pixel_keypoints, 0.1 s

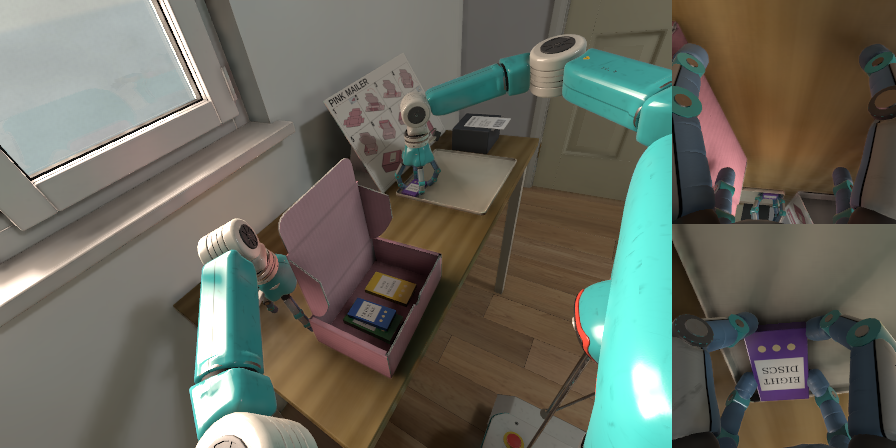R 233 -112 905, 20 76 62, -3 64 -77, 55, tips 0 -34 122, 29 0 121, 0 34 122, -39 0 123. L -66 139 648, 44 49 75, -85 49 19, 126, tips 0 72 123, 73 0 123, 0 -73 123, -73 0 123. Base. Camera 1273, -20 -76 -61

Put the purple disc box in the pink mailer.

R579374490579425485583442497t500508498i493500498m498486496r518500496 L431568500i500500500m500500500r500500500
